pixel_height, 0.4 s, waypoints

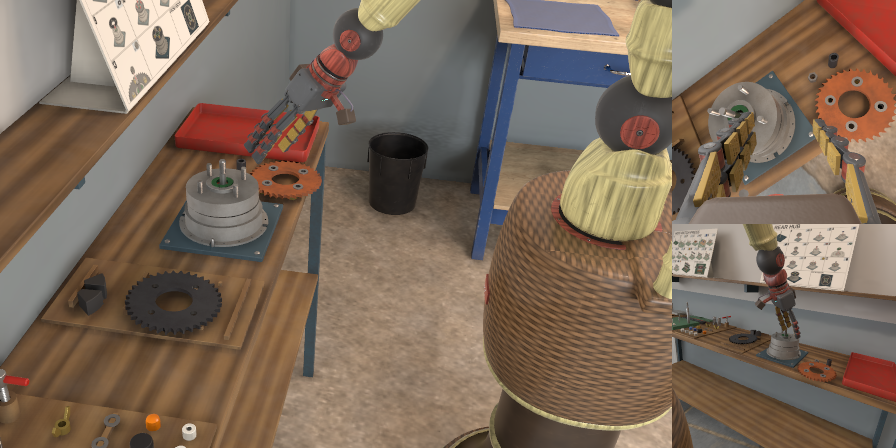R -82 644 1258, -51 84 17, 61 21 76, 72. Base. Camera 800, 3 54 84, 100 -6 0

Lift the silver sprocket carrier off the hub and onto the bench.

R241140176500456456500
